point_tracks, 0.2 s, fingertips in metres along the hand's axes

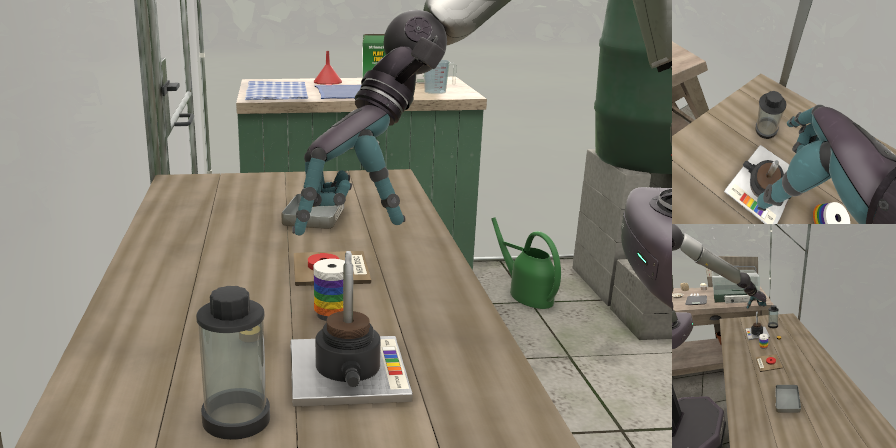R 14 -4 872, 11 99 -2, -96 10 -26, 72, tips 15 -12 123, 15 106 124, 6 44 79, -10 40 68, -22 38 64. Base. Camera 499, 0 -94 -35
0: (335.6, 116.0, 0.874)
1: (384.8, 215.2, 0.884)
2: (308.3, 223.2, 0.860)
3 thumb: (0.015, -0.012, 0.123)
4 index: (0.015, 0.106, 0.124)
5 middle: (0.006, 0.044, 0.079)
6 ring: (-0.010, 0.040, 0.068)
7 little: (-0.022, 0.038, 0.064)
base: (0.000, 0.000, 0.000)

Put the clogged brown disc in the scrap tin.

0: (336.0, 117.9, 0.875)
1: (383.4, 217.2, 0.884)
2: (310.5, 224.9, 0.861)
3 thumb: (0.015, -0.007, 0.124)
4 index: (0.015, 0.100, 0.125)
5 middle: (0.006, 0.043, 0.074)
6 ring: (-0.010, 0.041, 0.066)
7 little: (-0.022, 0.038, 0.061)
